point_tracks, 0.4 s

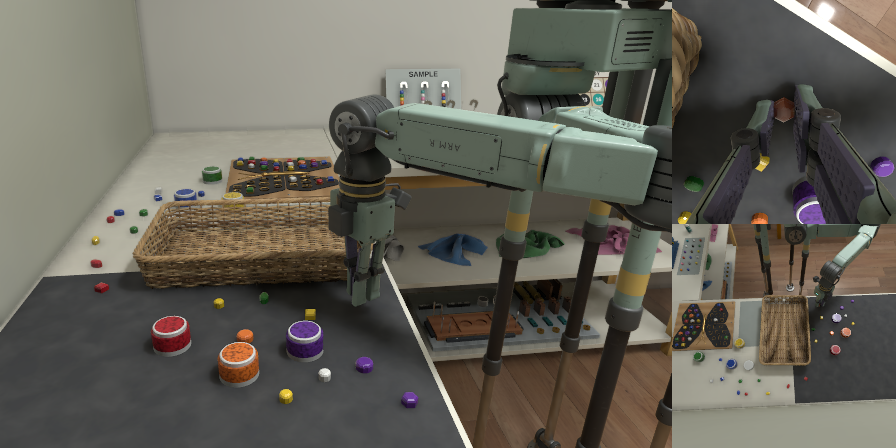R 36 94 774, 0 92 40, 58 33 -74, 16. Base. Camera 437, 0 -92 -40
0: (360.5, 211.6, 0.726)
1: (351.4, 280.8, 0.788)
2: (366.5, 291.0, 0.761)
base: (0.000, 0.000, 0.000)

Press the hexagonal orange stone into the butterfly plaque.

0: (343.8, 153.1, 0.751)
1: (339.4, 226.3, 0.807)
2: (346.4, 230.9, 0.791)
